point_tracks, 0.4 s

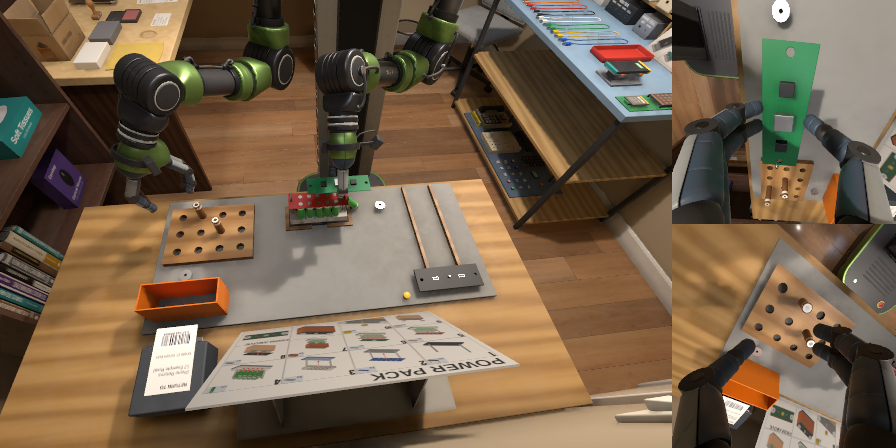R -358 -62 652, -3 55 84, 69 -59 41, 64, tips 0 -41 146, 12 40 147, -12 39 147. L 6 -96 707, -5 53 85, 11 85 -52, 44, tips 0 30 145, 12 -30 147, -12 -30 147. Base. Camera 688, 3 -55 -84
0: (139.8, 153.1, 0.552)
1: (149.9, 205.4, 0.635)
2: (185.6, 183.9, 0.669)
3: (0.000, -0.041, 0.146)
4: (0.012, 0.040, 0.147)
5: (-0.012, 0.039, 0.147)
10: (341.3, 142.7, 0.605)
11: (339.3, 192.4, 0.690)
12: (336.2, 171.3, 0.723)
13: (0.000, 0.030, 0.145)
14: (0.012, -0.030, 0.147)
15: (-0.012, -0.030, 0.147)
base: (0.000, 0.000, 0.000)

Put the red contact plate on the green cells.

0: (140.1, 152.9, 0.552)
1: (150.0, 205.3, 0.635)
2: (185.9, 183.7, 0.669)
5: (-0.012, 0.040, 0.147)
10: (400.1, 143.1, 0.613)
11: (390.5, 189.6, 0.702)
12: (386.3, 173.5, 0.728)
13: (0.000, 0.026, 0.144)
14: (0.012, -0.026, 0.146)
15: (-0.012, -0.025, 0.146)
